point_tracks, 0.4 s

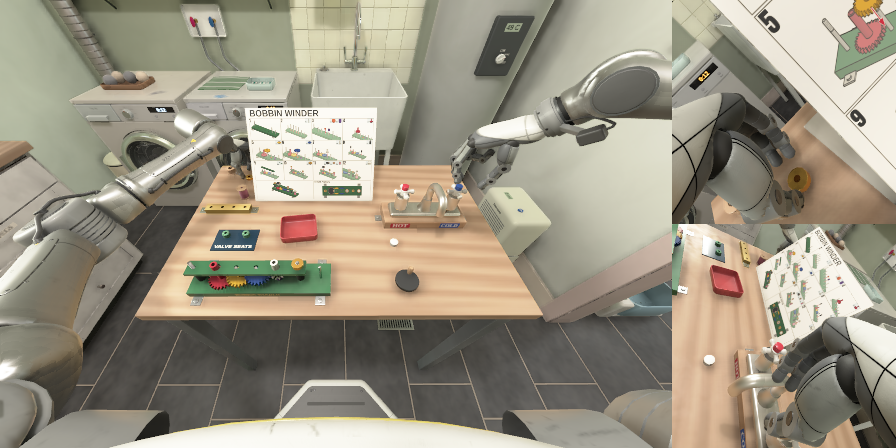R 304 -99 503, -1 67 74, -82 -43 38, 32, tips 15 27 135, 26 75 136, 6 75 135, -11 44 71. L -320 -190 806, 0 67 75, -27 72 -64, 34, tips 14 -25 134, 25 -76 135, 7 -76 135, -11 -44 71. Base. Head 0 48. Camera 511, 0 -67 -75
0: (499.9, 125.6, 0.413)
1: (482.7, 182.8, 0.493)
2: (458.5, 174.7, 0.512)
3: (0.015, 0.027, 0.135)
4: (0.026, 0.075, 0.136)
5: (0.006, 0.075, 0.135)
6: (-0.011, 0.044, 0.071)
10: (234.8, 138.5, 0.716)
11: (242.0, 174.5, 0.788)
12: (249.9, 165.9, 0.823)
13: (0.014, -0.025, 0.134)
14: (0.025, -0.076, 0.135)
15: (0.007, -0.076, 0.135)
16: (-0.011, -0.044, 0.071)
base: (0.000, 0.000, 0.000)
head: (-0.001, 0.838)

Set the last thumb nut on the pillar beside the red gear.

0: (499.9, 125.7, 0.413)
1: (482.8, 182.9, 0.493)
2: (458.5, 174.8, 0.512)
3: (0.015, 0.026, 0.135)
5: (0.006, 0.074, 0.135)
10: (235.6, 141.1, 0.722)
11: (242.7, 176.6, 0.794)
12: (250.5, 168.0, 0.829)
16: (-0.010, -0.044, 0.071)
head: (-0.002, 0.838)
